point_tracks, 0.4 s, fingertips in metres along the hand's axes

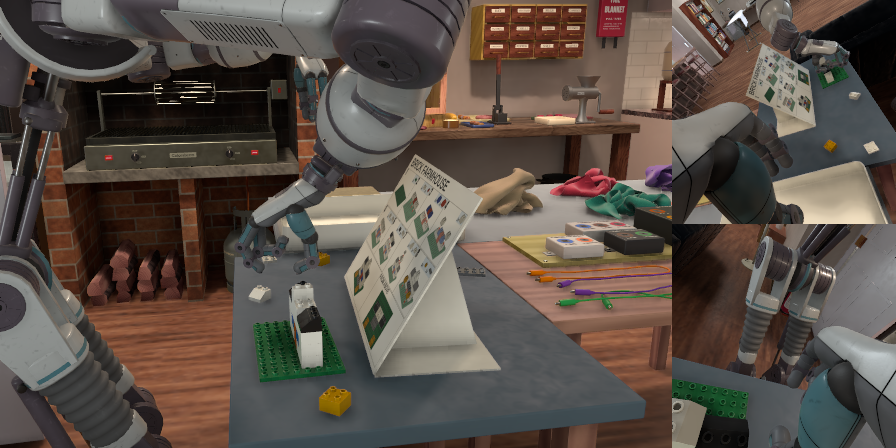R -100 84 1054, 2 97 23, -99 -2 16, 32, tips 23 22 137, 24 95 138, 9 54 93. L -63 -283 1519, 1 96 26, -43 -23 87, 46, tips 21 -25 153, 33 -91 155, 9 -91 154. Base. Camera 1224, -2 -97 -26
0: (276.1, 203.8, 1.027)
1: (293.1, 270.6, 1.050)
2: (264.6, 269.7, 1.058)
3 thumb: (0.023, 0.022, 0.137)
4 index: (0.024, 0.095, 0.138)
5 middle: (0.009, 0.054, 0.093)
10: (309.1, 63.5, 1.487)
11: (305.3, 111.3, 1.547)
12: (315.5, 113.1, 1.490)
13 thumb: (0.021, -0.025, 0.153)
14 index: (0.033, -0.091, 0.155)
15 middle: (0.009, -0.091, 0.154)
base: (0.000, 0.000, 0.000)

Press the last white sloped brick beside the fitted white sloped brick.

0: (263.0, 212.8, 1.100)
1: (277.3, 276.1, 1.119)
2: (254.1, 272.1, 1.142)
5 middle: (0.009, 0.055, 0.092)
10: (309.0, 63.6, 1.488)
11: (305.3, 111.3, 1.548)
12: (315.4, 113.1, 1.490)
13 thumb: (0.022, -0.025, 0.153)
